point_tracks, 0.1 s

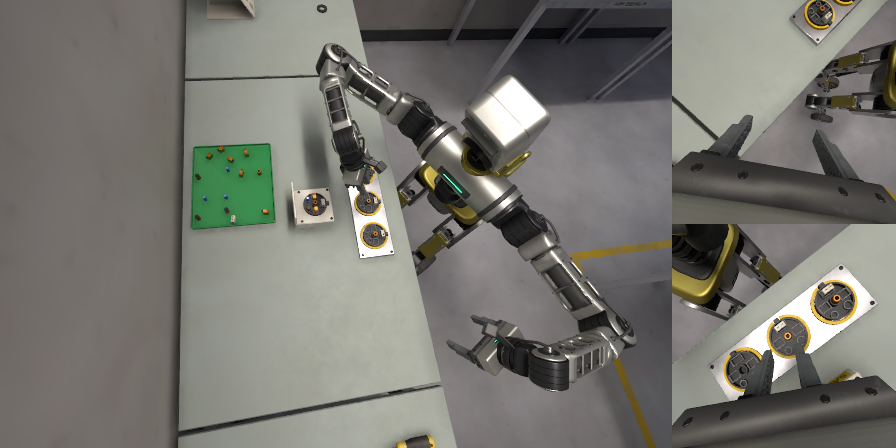R 89 -118 959, 31 44 84, -28 89 -36, 29. L 321 270 768, -36 0 93, 77 -57 30, 84. Base. Camera 953, 10 -34 -93
0: (353.7, 161.8, 0.858)
1: (365.4, 178.6, 0.968)
2: (361.5, 191.9, 0.950)
10: (505.9, 349.8, 0.656)
11: (476.8, 317.5, 0.784)
12: (450.0, 345.5, 0.753)
base: (0.000, 0.000, 0.000)

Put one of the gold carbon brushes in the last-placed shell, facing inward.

0: (337.6, 147.8, 0.857)
1: (351.4, 170.1, 0.963)
2: (343.7, 181.7, 0.946)
10: (505.8, 349.6, 0.656)
11: (476.8, 317.3, 0.784)
12: (449.9, 345.3, 0.753)
